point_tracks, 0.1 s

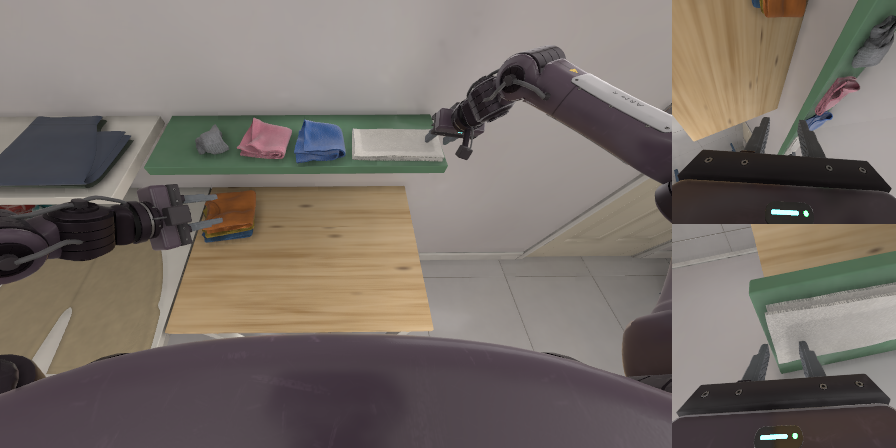R 285 -238 690, -9 2 100, -99 -9 -9, 42. L -265 -31 528, 44 -20 88, -17 -98 -14, 40. Base. Head 0 58. Camera 838, 0 -53 -85
0: (462.6, 118.9, 0.570)
1: (447.2, 139.2, 0.693)
2: (426.0, 136.5, 0.687)
10: (150.0, 218.8, 0.422)
11: (208.1, 194.7, 0.523)
12: (214.6, 222.3, 0.532)
base: (0.000, 0.000, 0.000)
head: (-0.001, 1.013)

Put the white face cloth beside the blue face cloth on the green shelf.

0: (462.3, 119.7, 0.572)
1: (447.1, 139.9, 0.694)
2: (425.9, 137.2, 0.688)
10: (149.9, 218.9, 0.422)
11: (208.1, 194.8, 0.523)
12: (214.6, 222.4, 0.531)
